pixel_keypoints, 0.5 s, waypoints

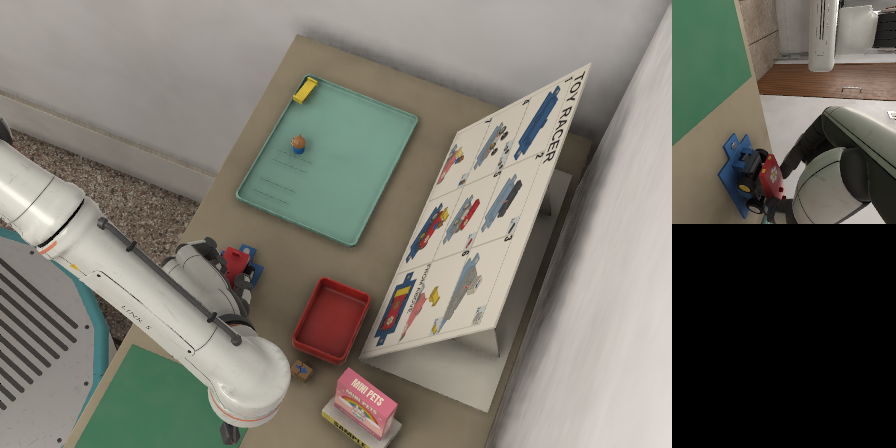R -158 73 1399, 27 -30 92, -92 -36 15, 16, tips 21 40 176, 22 90 178, 10 64 89, -14 60 80, -31 59 72. Camera 1328, 5 -48 -88

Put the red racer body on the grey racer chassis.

R353628505393583506380575504t501512497i502488496m500500500r500500500l501499500
